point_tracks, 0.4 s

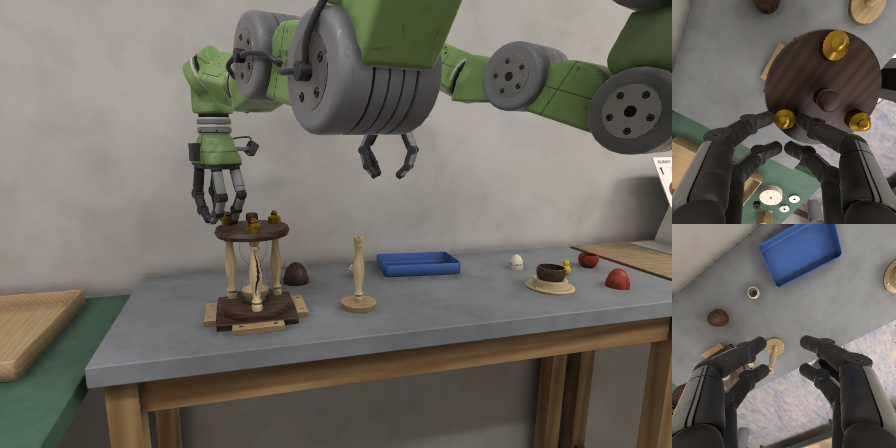R 109 -110 915, 0 98 20, 96 5 -28, 37, tips 18 -27 147, 18 26 147, -18 26 147, -18 -26 147. L -216 -15 818, 1 98 20, 70 14 -70, 23, tips 18 20 147, 18 -19 147, -18 -9 143, -18 8 143. Base. Camera 334, -1 -98 -20
0: (388.6, 110.5, 0.892)
1: (374.1, 169.7, 0.923)
2: (401.1, 170.2, 0.907)
3: (0.018, -0.027, 0.147)
4: (0.018, 0.026, 0.147)
5: (-0.018, 0.026, 0.147)
6: (-0.018, -0.026, 0.147)
10: (214.8, 149.7, 0.794)
11: (224.7, 216.6, 0.803)
12: (212.7, 213.7, 0.833)
13: (0.018, 0.020, 0.147)
14: (0.018, -0.019, 0.147)
15: (-0.018, -0.009, 0.143)
16: (-0.018, 0.008, 0.143)
base: (0.000, 0.000, 0.000)

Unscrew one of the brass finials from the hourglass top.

0: (388.6, 110.5, 0.892)
1: (374.1, 169.8, 0.923)
2: (401.2, 170.2, 0.907)
10: (213.9, 148.8, 0.807)
11: (213.9, 215.6, 0.807)
12: (221.5, 211.2, 0.854)
13: (0.018, 0.021, 0.147)
14: (0.018, -0.022, 0.147)
15: (-0.018, -0.020, 0.146)
16: (-0.018, 0.020, 0.146)
